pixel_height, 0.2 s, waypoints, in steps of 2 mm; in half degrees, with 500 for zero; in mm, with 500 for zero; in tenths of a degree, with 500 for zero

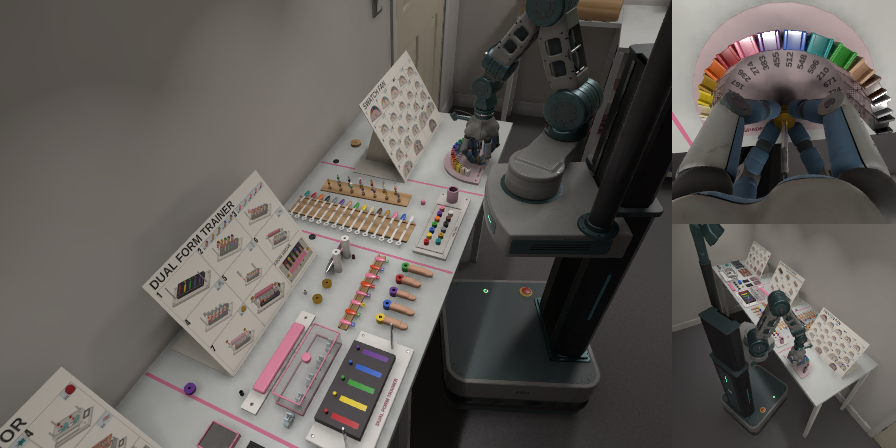R 389 911 1258, 0 100 0, 98 0 20, 20, tips 0 -19 157, 20 0 157, 0 20 157, -19 0 157. Base. Camera 1721, -7 68 73, 99 10 0

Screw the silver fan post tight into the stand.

R477156406501547501485t500509496i487500494m500488494r513500494 B500500500
